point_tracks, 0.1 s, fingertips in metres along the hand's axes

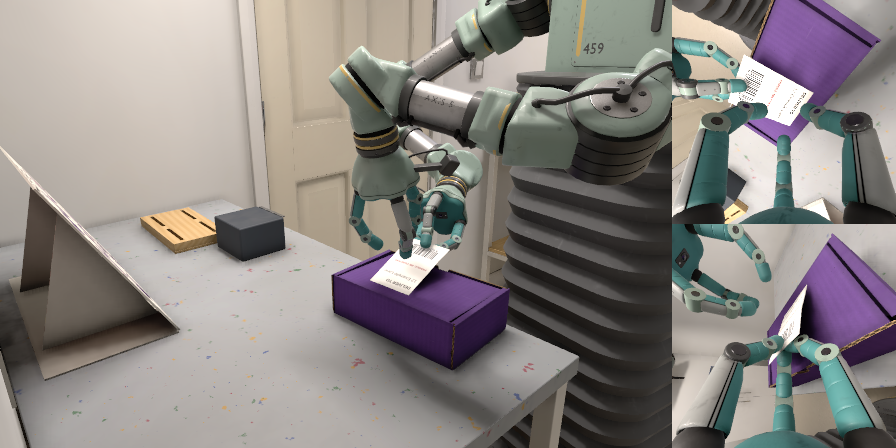R 150 36 817, -39 57 -72, 25 82 52, 0, tips 0 -8 146, 5 3 146, -6 4 146. L 91 24 743, 23 84 50, 26 44 -86, 44, tips 0 30 146, 26 -15 147, -26 -15 147. Base. Camera 416, -3 -94 -33
0: (443.4, 205.0, 0.903)
1: (425.4, 240.1, 0.812)
2: (427.2, 249.8, 0.822)
3 thumb: (0.000, -0.008, 0.146)
4 index: (0.005, 0.003, 0.146)
5 middle: (-0.006, 0.004, 0.146)
10: (381.7, 167.2, 0.683)
11: (404.2, 249.1, 0.715)
12: (388.5, 229.2, 0.770)
13 thumb: (0.000, 0.030, 0.146)
14 index: (0.026, -0.015, 0.147)
15 middle: (-0.026, -0.015, 0.147)
base: (0.000, 0.000, 0.000)

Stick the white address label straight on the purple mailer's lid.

0: (445.0, 209.8, 0.909)
1: (427.2, 245.4, 0.818)
2: (429.0, 254.9, 0.828)
3 thumb: (0.000, 0.000, 0.142)
4 index: (-0.004, -0.002, 0.140)
5 middle: (0.004, -0.003, 0.140)
10: (380.2, 179.0, 0.690)
11: (403.3, 258.9, 0.724)
12: (387.7, 238.0, 0.779)
13 thumb: (0.000, 0.030, 0.147)
15 middle: (-0.025, -0.015, 0.147)
